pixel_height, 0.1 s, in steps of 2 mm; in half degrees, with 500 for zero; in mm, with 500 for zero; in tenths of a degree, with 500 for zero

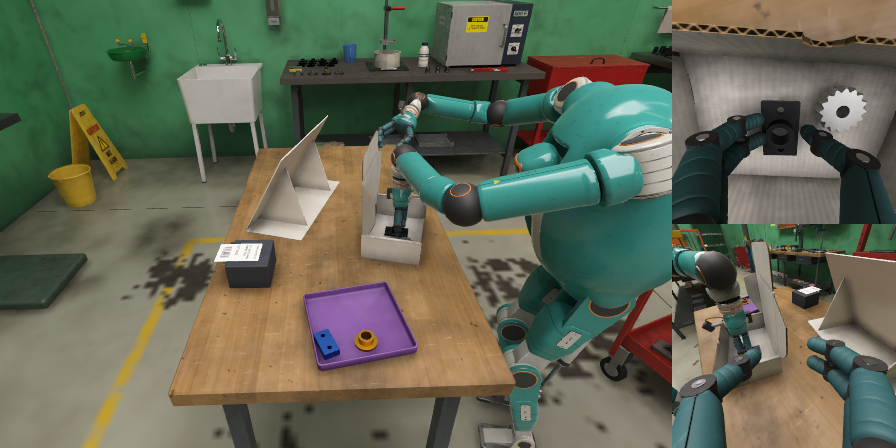R 175 483 1253, -50 36 -79, -85 0 53, 50, tips 0 -34 145, 12 33 146, -12 33 147. L 184 668 1018, 0 100 0, -25 0 -97, 38, tips 0 27 145, 12 -29 147, -12 -27 146. Base. Camera 1495, -1 54 84, 100 2 0

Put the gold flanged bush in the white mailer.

Rt500500500i500500500m500500500 L398221424500500500498t500500500i500503500m500501500 B500500500
